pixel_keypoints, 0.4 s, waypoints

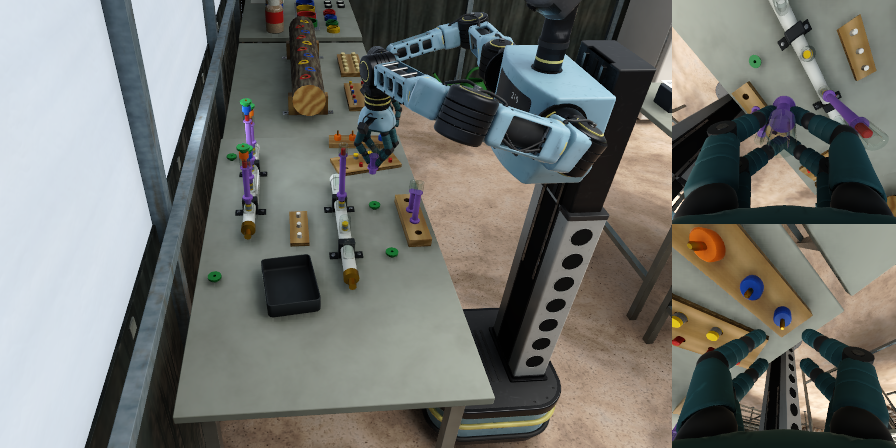R 170 -329 1799, 16 87 46, 65 -45 62, 36, tips 19 -26 131, 19 26 131, -19 26 131, -19 -26 131. L 99 -165 1320, 2 80 60, -88 -26 39, 9, tips 18 11 129, 19 -13 130, -19 -4 127, -19 5 127. Base. Camera 904, 2 -79 -61

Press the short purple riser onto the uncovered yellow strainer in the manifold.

R545299500544357498556346502t500500500i500500500m500500500r500500500 L514373509511436507518439510t500474485i500542467m500533472r500467473
